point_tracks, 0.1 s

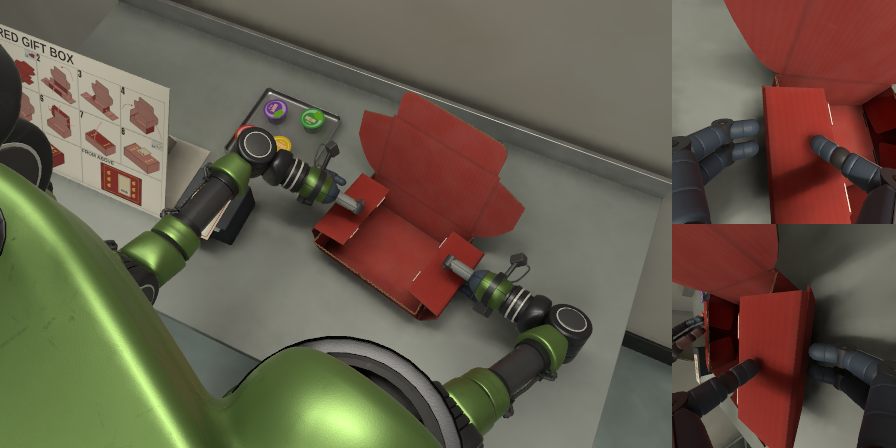R 225 95 1163, -42 -19 89, 68 57 45, 48, tips 0 -33 129, 12 32 131, -12 32 130. L 32 -57 1225, 61 15 78, 62 52 -59, 49, tips 0 34 130, 12 -32 131, -12 -32 131. Base. Camera 1147, -2 -45 -89
0: (495.0, 291.6, 1.056)
1: (442.8, 263.3, 1.147)
2: (464.2, 282.6, 1.178)
3: (0.000, -0.033, 0.129)
4: (0.012, 0.032, 0.131)
5: (-0.012, 0.032, 0.130)
10: (312.4, 182.6, 1.132)
11: (361.9, 203.1, 1.205)
12: (340.0, 186.1, 1.246)
13: (0.000, 0.034, 0.130)
14: (0.012, -0.032, 0.131)
15: (-0.012, -0.032, 0.131)
base: (0.000, 0.000, 0.000)

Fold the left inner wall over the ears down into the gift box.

0: (482.9, 285.0, 1.052)
1: (437.3, 258.5, 1.153)
2: (461.7, 277.4, 1.176)
10: (311.9, 182.0, 1.149)
11: (362.2, 207.0, 1.213)
12: (342.5, 191.4, 1.258)
13: (0.000, 0.034, 0.129)
